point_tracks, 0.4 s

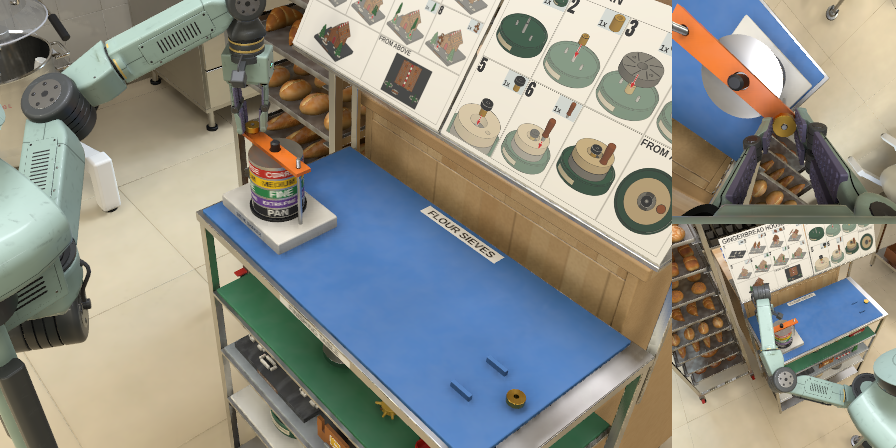R -158 -196 1470, 0 78 63, -99 -8 11, 27. Camera 962, 0 -78 -63
0: (247.1, 62.2, 1.395)
1: (264.0, 120.7, 1.468)
2: (239.5, 118.9, 1.473)

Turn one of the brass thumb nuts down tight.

0: (246.6, 62.1, 1.395)
1: (253.6, 122.1, 1.463)
2: (248.8, 117.5, 1.477)
